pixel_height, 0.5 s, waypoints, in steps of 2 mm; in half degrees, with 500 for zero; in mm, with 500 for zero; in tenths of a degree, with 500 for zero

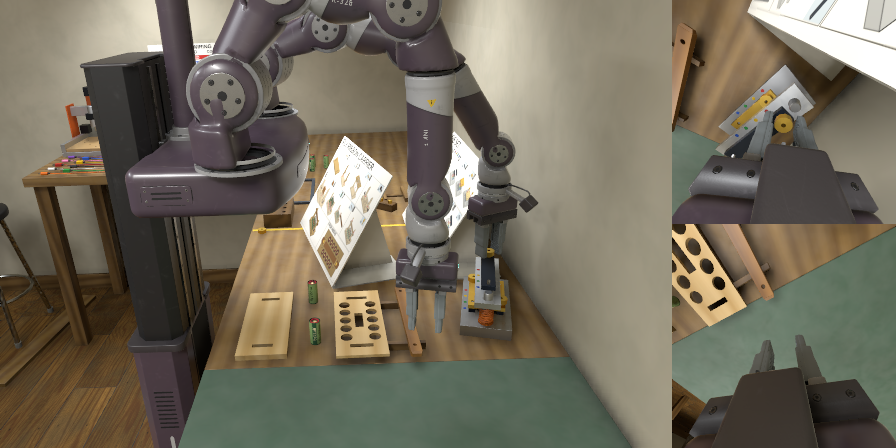R 133 497 752, 0 100 0, 97 0 -25, 33. L 318 508 1044, 0 100 0, 91 0 41, 31. Base. Camera 1488, -1 39 92, 100 3 0

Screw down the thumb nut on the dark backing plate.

R425320496 L488248490501548500489 B500500500
